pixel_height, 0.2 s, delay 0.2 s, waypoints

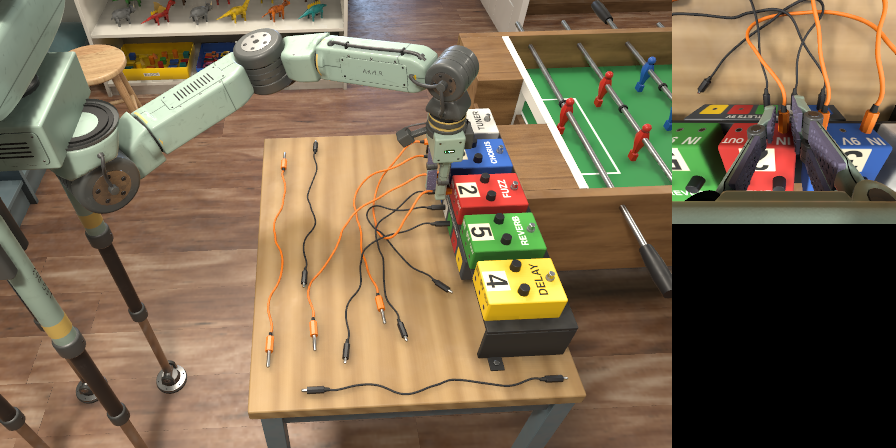R 196 725 774, 5 100 0, -5 1 100, 19. Base. Camera 843, 0 73 68, 100 0 0

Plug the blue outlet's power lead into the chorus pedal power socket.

R438184122500500500499 B500500500
